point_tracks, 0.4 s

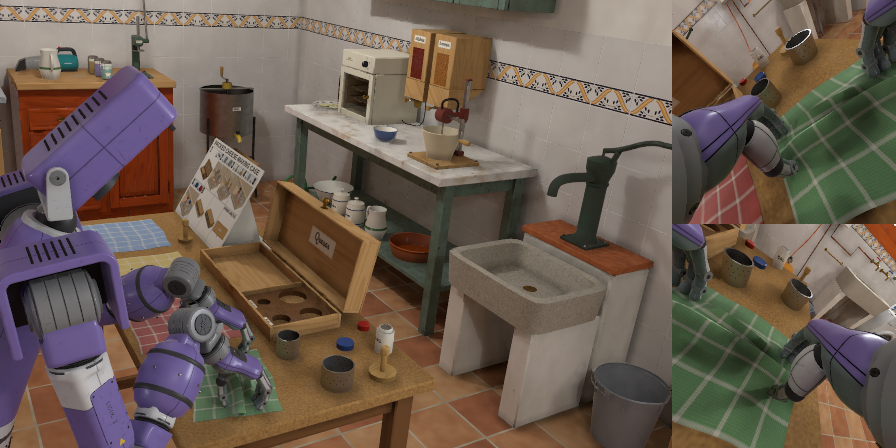R -197 366 1430, -8 93 36, 95 -3 30, 47, tips 15 16 124, 21 77 125, 4 78 125, -12 79 122. L -248 300 1589, -8 93 36, -96 3 -29, 46, tips 15 -16 124, 21 -77 126, 4 -77 125, -12 -78 122. Base. Camera 877, 8 -93 -35
0: (242.1, 348.9, 1.387)
1: (224.1, 400.4, 1.420)
2: (255.9, 396.9, 1.440)
3: (0.015, 0.016, 0.124)
4: (0.021, 0.077, 0.125)
5: (0.004, 0.078, 0.125)
6: (-0.012, 0.079, 0.122)
10: (228.8, 306.6, 1.546)
11: (213.3, 353.9, 1.580)
12: (241.9, 351.4, 1.599)
13: (0.015, -0.016, 0.124)
14: (0.021, -0.077, 0.126)
15: (0.004, -0.077, 0.125)
16: (-0.012, -0.078, 0.122)
base: (0.000, 0.000, 0.000)

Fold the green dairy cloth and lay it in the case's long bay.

0: (242.6, 350.6, 1.389)
1: (228.5, 401.5, 1.424)
2: (251.1, 399.2, 1.439)
3: (0.015, 0.022, 0.124)
4: (0.021, 0.071, 0.125)
5: (0.004, 0.073, 0.125)
6: (-0.012, 0.069, 0.122)
10: (229.3, 308.6, 1.548)
11: (217.9, 355.3, 1.584)
12: (236.6, 354.0, 1.597)
13: (0.015, -0.023, 0.124)
14: (0.021, -0.070, 0.125)
15: (0.004, -0.071, 0.125)
16: (-0.012, -0.069, 0.122)
